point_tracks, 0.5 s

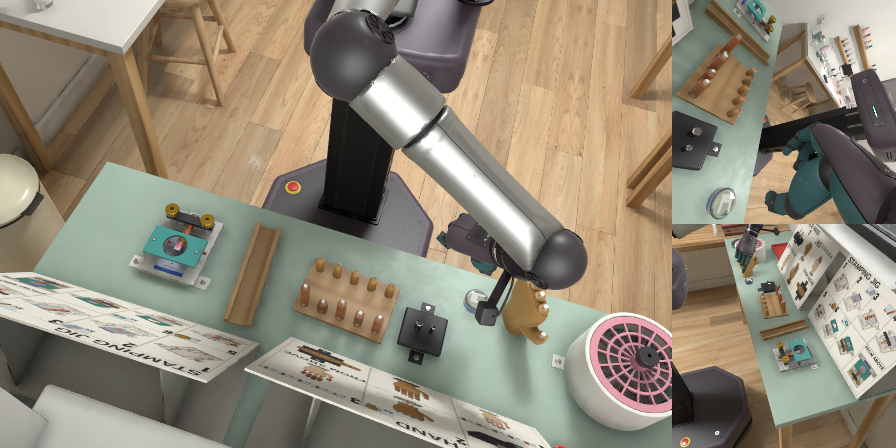R 213 53 956, 18 29 94, -77 -56 32, 36, tips 15 12 124, 15 82 125, 7 44 74, -10 41 66, -21 39 60. Base. Camera 942, 7 -53 -84
0: (467.5, 235.1, 0.844)
1: (479.1, 265.0, 0.947)
2: (450.8, 245.5, 0.965)
3: (0.015, 0.012, 0.124)
4: (0.015, 0.082, 0.125)
5: (0.007, 0.044, 0.074)
6: (-0.010, 0.041, 0.066)
7: (-0.021, 0.039, 0.060)
base: (0.000, 0.000, 0.000)

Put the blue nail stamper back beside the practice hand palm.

0: (467.6, 207.9, 0.825)
1: (471.3, 244.1, 0.931)
2: (440.1, 227.8, 0.943)
6: (-0.010, 0.041, 0.065)
